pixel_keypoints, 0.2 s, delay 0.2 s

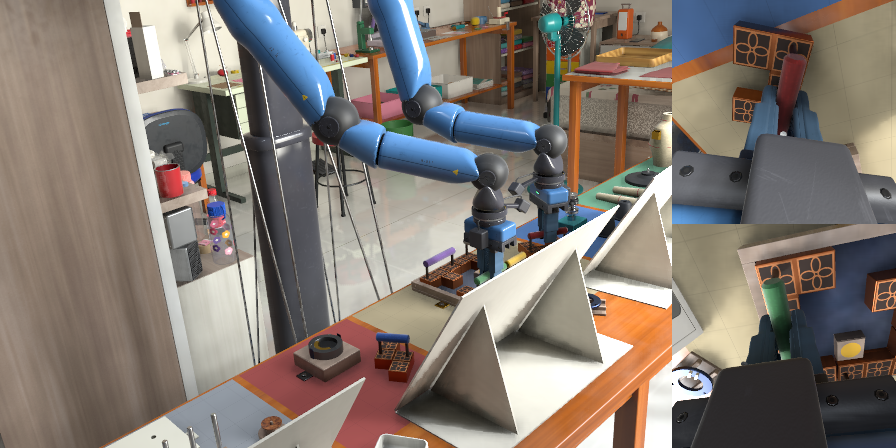R 318 106 1443, 10 92 37, -66 -22 72, 15. L 489 26 1620, 9 92 37, 19 35 -92, 15. Base. Camera 1501, -10 -93 -37

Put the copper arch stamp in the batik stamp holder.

R651495500662581496643571504 L710442500712517504708512495 B500500500
